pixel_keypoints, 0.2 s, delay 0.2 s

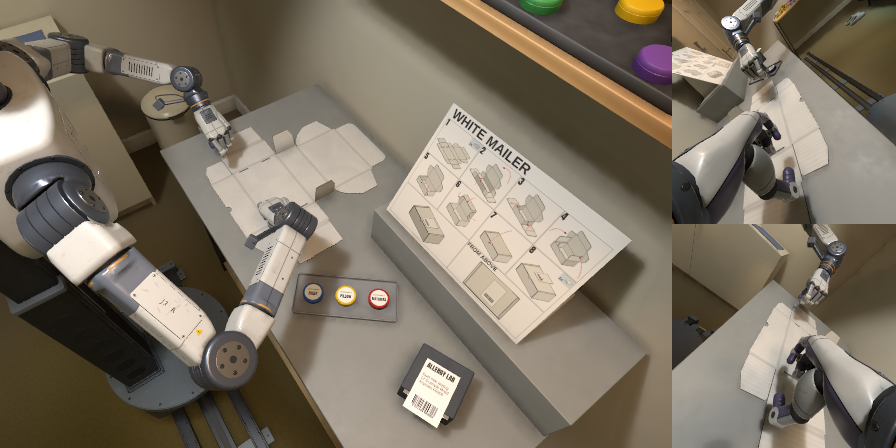R -168 12 1133, -8 46 89, -52 -78 35, 30, tips 15 15 107, 16 78 108, 6 43 75, -10 41 66, -22 40 59. L -350 -210 1284, 8 65 76, -59 -58 56, 29, tips 16 -16 107, 16 -78 108, 6 -44 74, -10 -40 66, -22 -39 59. Base. Camera 997, 0 -57 -82

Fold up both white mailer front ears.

R430491520438534517428509519t500499500i500500500m500499499r500500500l500500500 L367360520375401520383415517t500501500i500500500m500500500l501500499 B500500500
